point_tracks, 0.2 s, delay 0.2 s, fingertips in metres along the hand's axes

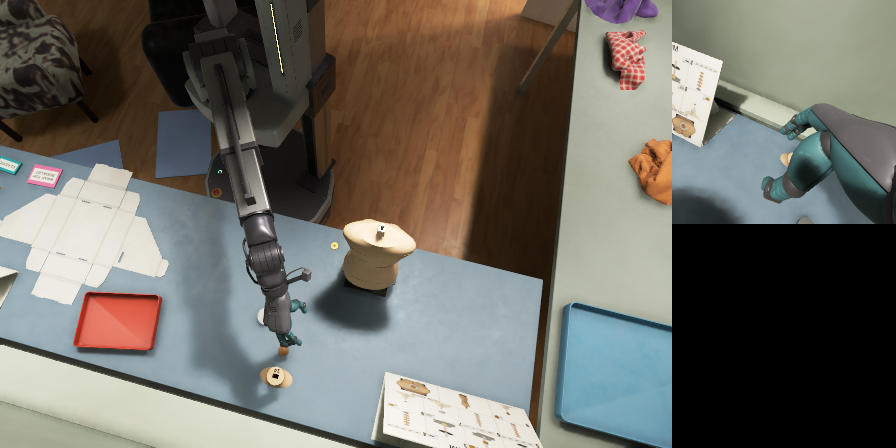R -95 264 1155, 39 41 82, -22 91 -35, 68, tips 15 6 122, 24 89 123, 6 90 123, -9 31 78, -18 32 70. Base. Camera 2178, 0 -34 -94
0: (275.1, 313.5, 1.056)
1: (302.7, 308.3, 1.170)
2: (294.1, 342.0, 1.140)
3 thumb: (0.015, 0.006, 0.122)
4 index: (0.024, 0.089, 0.123)
5 middle: (0.006, 0.090, 0.123)
6 ring: (-0.009, 0.031, 0.078)
7 little: (-0.018, 0.032, 0.070)
base: (0.000, 0.000, 0.000)

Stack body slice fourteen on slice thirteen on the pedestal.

0: (261.4, 336.6, 1.115)
1: (289.1, 329.6, 1.228)
2: (280.2, 362.4, 1.198)
7 little: (-0.017, 0.032, 0.071)
